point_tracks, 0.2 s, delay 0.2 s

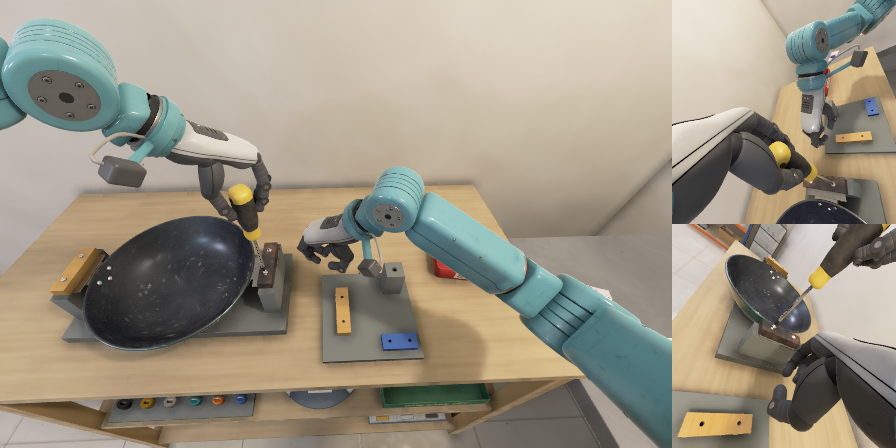R -21 80 529, 0 70 72, -90 -31 31, 6, tips 17 32 106, 18 63 108, 6 43 75. L -136 -26 407, 0 70 71, -77 46 -45, 23, tips 16 -26 125, 23 -64 126, 6 -63 125. Base. Head -3 46. Camera 576, 0 -70 -72
0: (322.1, 220.8, 0.443)
1: (330.4, 266.9, 0.525)
2: (318.4, 262.0, 0.533)
3: (0.017, 0.032, 0.106)
4: (0.018, 0.063, 0.108)
5: (0.006, 0.043, 0.075)
10: (220.1, 129.3, 0.322)
11: (230.5, 211.6, 0.398)
12: (256.8, 199.4, 0.417)
13: (0.016, -0.026, 0.125)
14: (0.023, -0.064, 0.126)
15: (0.006, -0.063, 0.125)
base: (0.000, 0.000, 0.000)
head: (-0.051, 0.798)

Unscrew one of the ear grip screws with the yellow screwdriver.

0: (322.2, 220.6, 0.443)
1: (330.4, 266.7, 0.525)
2: (318.5, 261.8, 0.533)
3: (0.017, 0.031, 0.107)
4: (0.018, 0.062, 0.108)
10: (217.6, 130.5, 0.321)
11: (233.2, 205.5, 0.408)
12: (251.4, 206.6, 0.406)
13: (0.018, -0.048, 0.118)
14: (0.022, -0.052, 0.122)
15: (0.006, -0.054, 0.122)
